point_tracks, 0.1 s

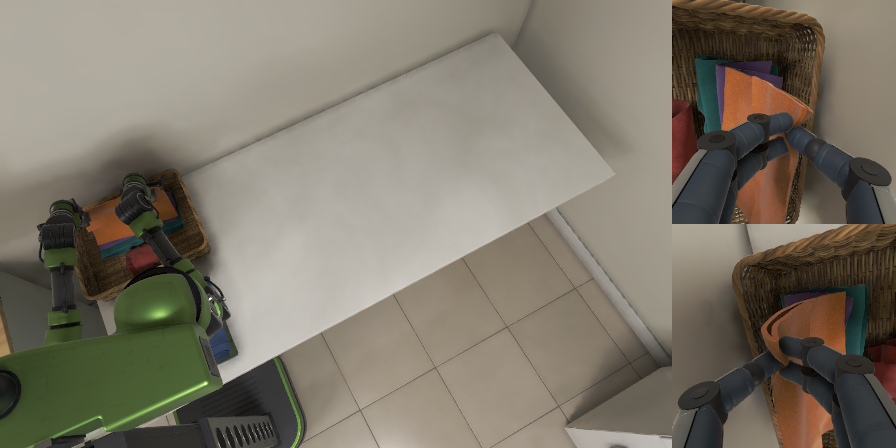R -595 -106 1521, -11 1 99, 34 94 3, 0, tips 0 -10 144, 12 4 146, -12 3 145. L -792 -25 1498, -12 2 99, -40 -92 -3, 0, tips 0 11 144, 12 -1 145, -12 -2 146. Base. Camera 1560, -3 -36 -93
0: (135.9, 186.4, 1.402)
1: (146.4, 186.7, 1.521)
2: (148.6, 192.6, 1.522)
3: (0.000, -0.010, 0.144)
4: (0.012, 0.004, 0.146)
5: (-0.012, 0.003, 0.145)
10: (64.4, 213.7, 1.379)
11: (79.9, 212.1, 1.498)
12: (82.5, 218.0, 1.498)
13: (0.000, 0.011, 0.144)
14: (0.012, -0.001, 0.145)
15: (-0.012, -0.002, 0.146)
base: (0.000, 0.000, 0.000)

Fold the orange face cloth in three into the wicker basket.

0: (135.9, 186.4, 1.402)
1: (146.5, 186.8, 1.522)
2: (148.7, 192.7, 1.522)
3: (0.000, 0.018, 0.126)
4: (0.012, -0.018, 0.133)
5: (-0.012, -0.019, 0.132)
10: (64.4, 213.8, 1.379)
11: (79.9, 212.2, 1.498)
12: (82.6, 218.1, 1.498)
13: (0.000, -0.017, 0.127)
14: (0.012, 0.020, 0.132)
15: (-0.012, 0.021, 0.132)
